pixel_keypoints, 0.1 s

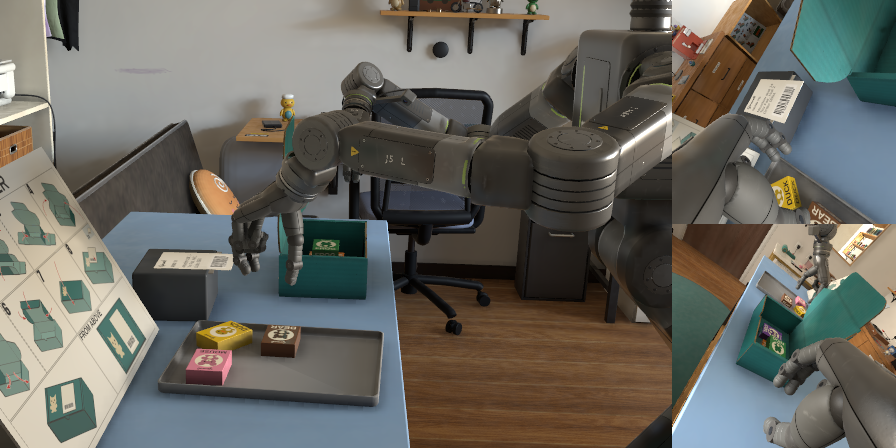R 36 -96 1632, -7 100 3, -18 2 -98, 32, tips 15 24 124, 23 70 125, 6 70 125, -10 40 66, -21 39 59. L -92 63 1160, -4 97 24, 80 17 -57, 58, tips 15 -10 125, 24 -83 125, 6 -84 125, -10 -40 66, -21 -39 59. Base. Camera 1341, 3 -96 -27

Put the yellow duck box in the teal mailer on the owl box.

R522335500519427501515425498t499500501i500500500m500500500r500500501l500500500 L403456472424595472383573479t500500500i500500500m500500500r500500500l501500499 B500500500
